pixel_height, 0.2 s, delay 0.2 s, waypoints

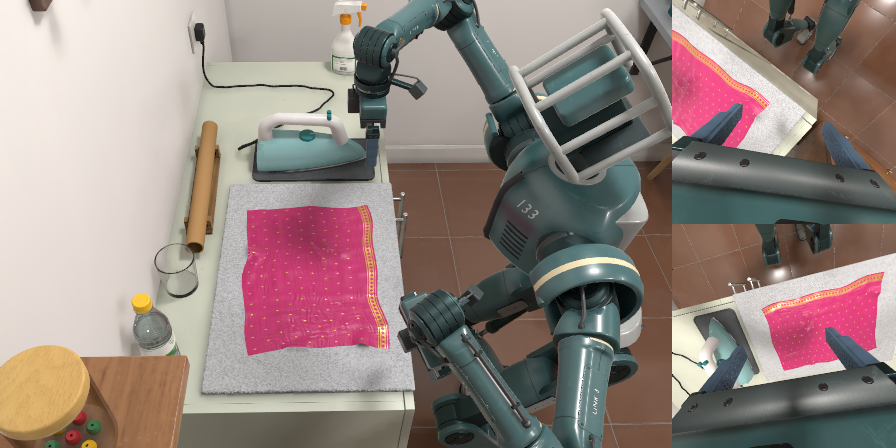R 71 786 947, 0 100 0, 2 0 -100, 110. L 152 913 564, 3 93 38, 39 34 -86, 110. Base. Camera 1063, 0 74 68, 100 -1 0

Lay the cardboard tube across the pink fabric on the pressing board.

R368139276500500500500 L425310157485516507500 B501501500
